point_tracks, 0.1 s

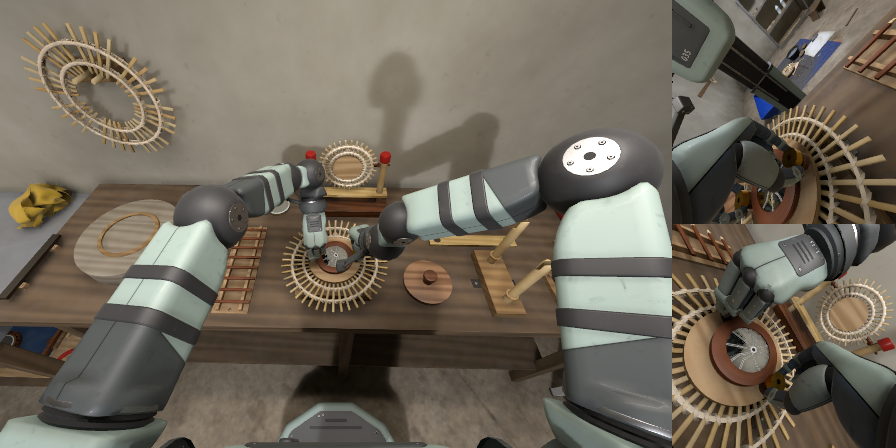R 53 74 676, 0 64 77, -26 -74 62, 9, tips 13 25 104, 13 56 105, 6 37 59, -9 34 53. L -58 75 681, 1 64 77, -13 -76 64, 10, tips 13 -22 104, 14 -53 105, 5 -36 58, -8 -34 53. Base. Head 0 50. Camera 649, 0 -63 -77
0: (359.1, 221.8, 0.583)
1: (357.8, 256.9, 0.667)
2: (354.2, 247.5, 0.685)
3: (0.013, 0.025, 0.104)
4: (0.013, 0.056, 0.105)
5: (0.006, 0.037, 0.059)
6: (-0.009, 0.034, 0.053)
10: (308.2, 221.9, 0.589)
11: (311.7, 247.4, 0.690)
12: (312.6, 257.1, 0.671)
13: (0.013, -0.022, 0.104)
14: (0.014, -0.053, 0.105)
15: (0.005, -0.036, 0.058)
16: (-0.008, -0.034, 0.053)
base: (0.000, 0.000, 0.000)
head: (-0.001, 0.879)

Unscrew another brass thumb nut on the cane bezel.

0: (359.2, 221.7, 0.583)
1: (358.8, 254.6, 0.671)
2: (353.5, 249.5, 0.681)
3: (0.013, 0.029, 0.103)
4: (0.014, 0.051, 0.104)
5: (0.006, 0.037, 0.057)
6: (-0.009, 0.034, 0.051)
10: (308.6, 221.9, 0.588)
11: (310.4, 249.5, 0.686)
12: (314.2, 255.0, 0.675)
13: (0.013, -0.035, 0.101)
14: (0.015, -0.043, 0.102)
15: (0.005, -0.036, 0.055)
16: (-0.008, -0.034, 0.051)
